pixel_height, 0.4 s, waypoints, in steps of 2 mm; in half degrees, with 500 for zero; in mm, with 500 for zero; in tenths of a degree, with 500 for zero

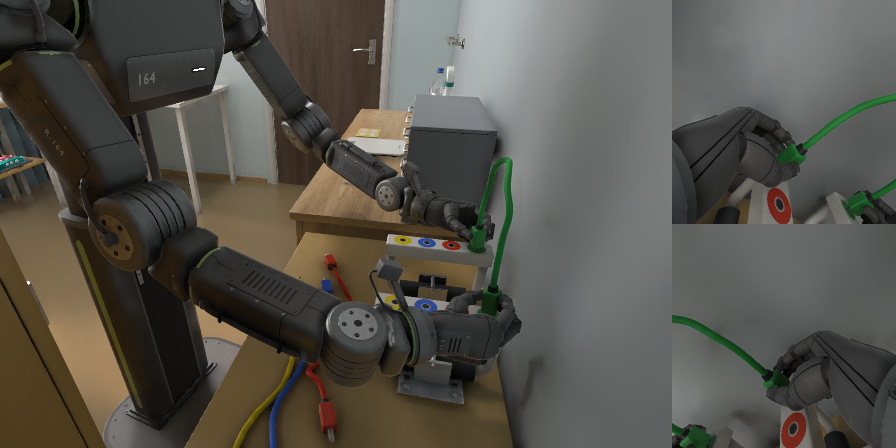R 202 327 385, 59 14 79, 80 -1 -60, 15, tips 14 24 105, 20 50 105, 6 51 105, -9 36 47, -18 35 43. L 241 331 563, 10 7 -99, -100 1 -10, 14, tips 13 -25 104, 21 -51 105, 6 -52 105, -8 -35 47, -18 -35 43. Base. Camera 1246, 0 49 87, 100 0 0

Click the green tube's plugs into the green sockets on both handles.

R490303458500500500486t499522492i498488495m499491496r500500500l500500500 L476235456500500500486t503479493i497512495m498510496r499499500l500500500 B500500500
